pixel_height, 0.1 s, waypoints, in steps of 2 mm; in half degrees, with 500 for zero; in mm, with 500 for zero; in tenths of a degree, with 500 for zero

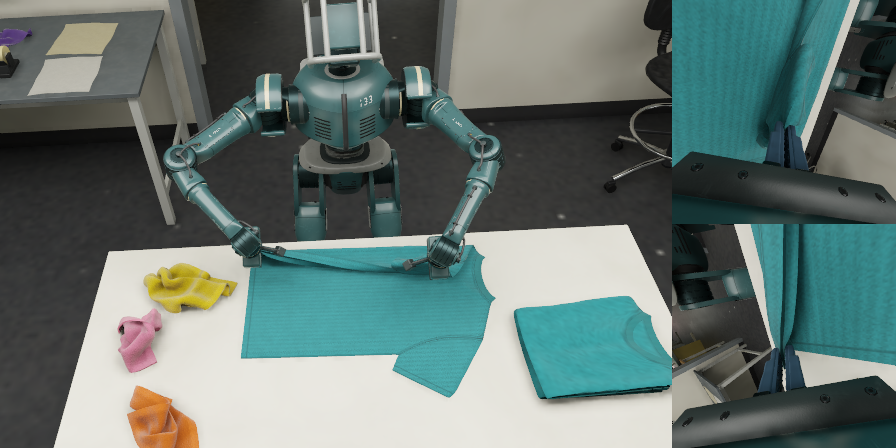R -289 1422 1300, -2 81 59, 2 59 -81, 6. L 214 1394 1214, -3 83 56, -3 -56 83, 3. Base. Camera 2281, -3 71 70, 100 4 0

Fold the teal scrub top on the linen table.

R256253425505500500501 L432271434504500500498 B500500500
